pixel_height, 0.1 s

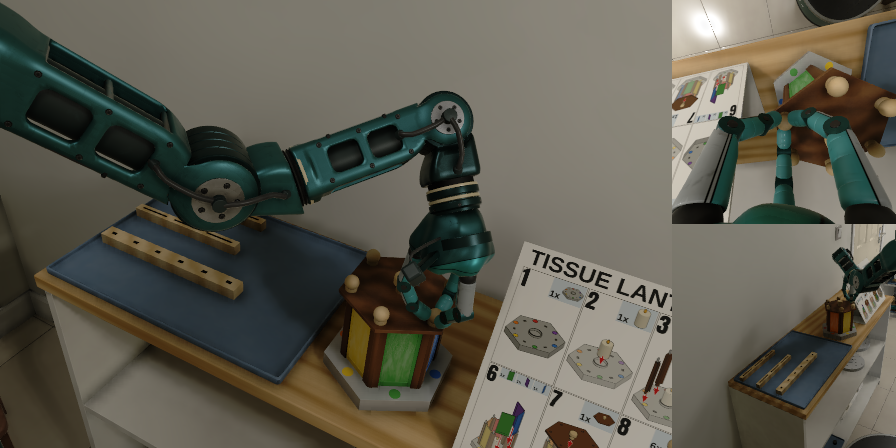R 169 495 526, 2 100 0, -37 1 93, 11, tips 0 -12 151, 12 7 151, -13 7 151. Base. Camera 668, 4 57 82, 100 -8 0

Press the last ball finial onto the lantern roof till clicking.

R435311172500500502489t500504498i495497498m505497498 B500500500
